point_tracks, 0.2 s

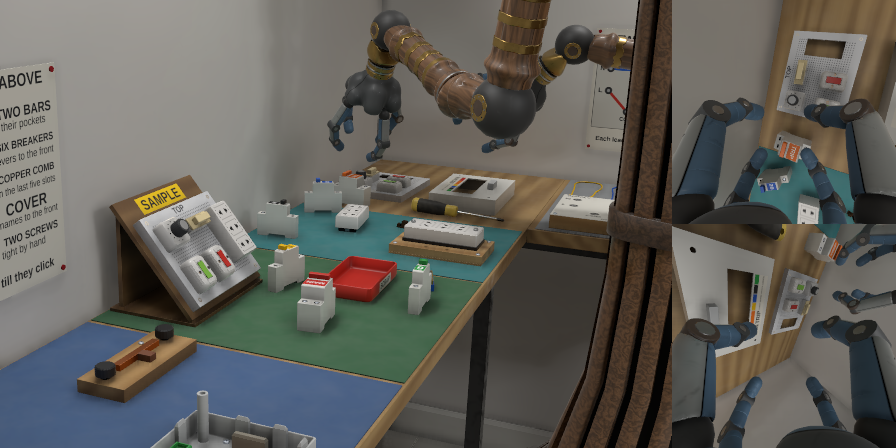R 321 -227 2067, -63 52 59, -28 -85 45, 109, tips 0 -64 179, 64 0 179, 0 65 179, -64 0 179. L 55 -187 2048, -20 74 64, 87 -17 47, 83, tips 0 52 179, 51 0 179, 0 -51 179, -51 0 179. Camera 526, 3 -96 -28
0: (516.4, 90.6, 1.997)
1: (487.3, 145.7, 2.038)
2: (467.1, 100.0, 2.096)
3: (0.000, -0.064, 0.179)
4: (0.064, 0.000, 0.179)
5: (0.000, 0.065, 0.179)
6: (-0.064, 0.000, 0.179)
10: (371.7, 95.1, 1.971)
11: (378.9, 136.6, 2.072)
12: (339.5, 142.5, 2.024)
13: (0.000, 0.052, 0.179)
14: (0.051, 0.000, 0.179)
15: (0.000, -0.051, 0.179)
16: (-0.051, 0.000, 0.179)

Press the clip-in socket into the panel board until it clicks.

0: (504.6, 94.4, 1.977)
1: (475.0, 150.3, 2.011)
2: (452.0, 104.2, 2.066)
3: (0.000, -0.065, 0.179)
4: (0.065, 0.000, 0.179)
6: (-0.065, 0.000, 0.179)
10: (371.0, 99.9, 1.914)
11: (372.8, 136.5, 2.028)
12: (332.6, 143.9, 1.971)
13: (0.000, 0.053, 0.179)
14: (0.054, 0.000, 0.179)
15: (0.000, -0.054, 0.179)
16: (-0.054, 0.000, 0.179)
